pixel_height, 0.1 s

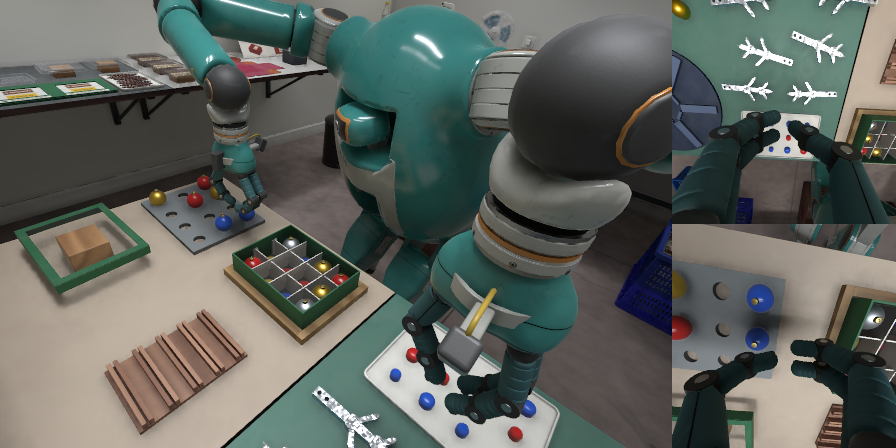R -163 399 595, 0 100 0, 86 0 -51, 12, tips 0 -15 130, 12 14 131, -12 14 130. L 126 270 165, 0 100 0, -74 0 67, 7, tips 0 13 146, 12 -12 147, -12 -12 146. Base. Camera 478, 6 58 82, 100 -10 0

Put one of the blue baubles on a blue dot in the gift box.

R225205069500498500499t500500500i500499500m500500500 L450378208500500500499t500500500i500500500m500500500 B500500500
